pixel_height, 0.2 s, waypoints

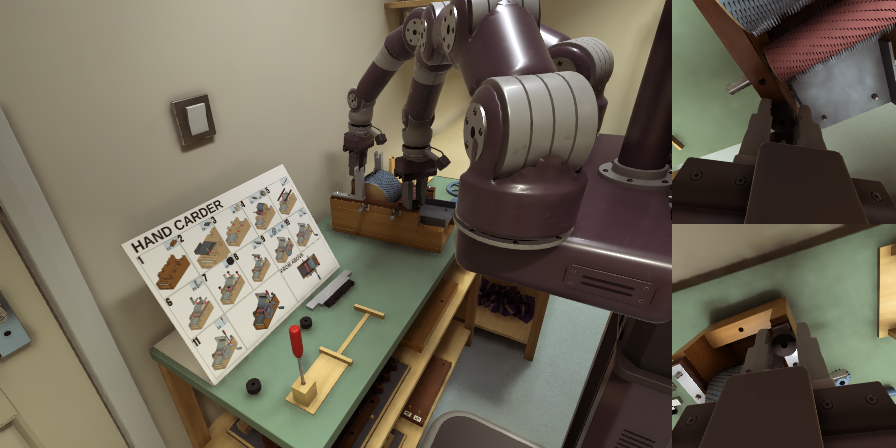R 37 435 1124, -9 99 10, 63 -2 77, 28. L 173 443 894, -1 100 0, 93 1 36, 27. Base. Camera 581, -3 48 87, 100 7 0

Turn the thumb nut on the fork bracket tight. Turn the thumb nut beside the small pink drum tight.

R352169145500500500499 L410199138501500500499 B500500500
